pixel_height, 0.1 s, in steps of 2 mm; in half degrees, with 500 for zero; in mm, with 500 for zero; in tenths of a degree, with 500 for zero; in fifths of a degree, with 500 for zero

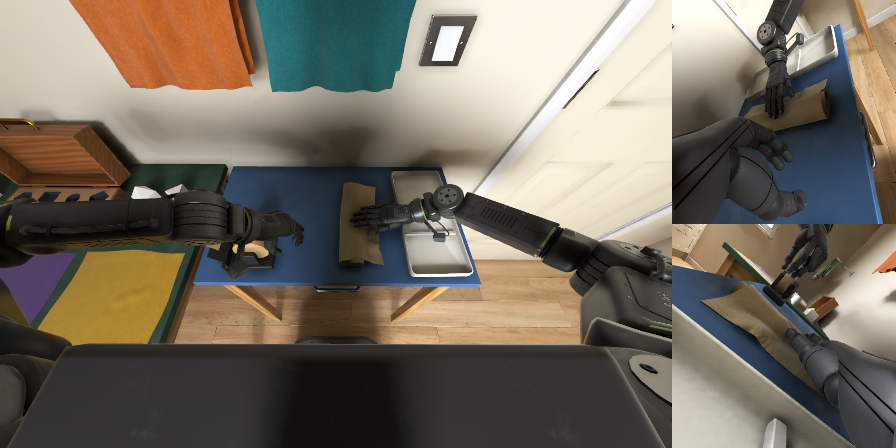R 121 563 323, -35 94 0, -94 -35 4, 26, tips 47 87 64, 22 120 81, 4 130 85, -15 122 82, -33 103 72. L -109 449 222, 0 100 0, -82 0 -57, 30, tips 13 -18 104, 20 -61 105, 5 -60 105, -9 -34 55, -18 -32 50. Base. Head 0 58. Camera 1336, 0 85 53, 100 0 0

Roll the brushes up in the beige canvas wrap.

R375231386500500500499t501500500i500500500m500499501r499499501l500501499 L286245443500500500499t500500500i500500500m500500500r500500500l500500500 B500500500
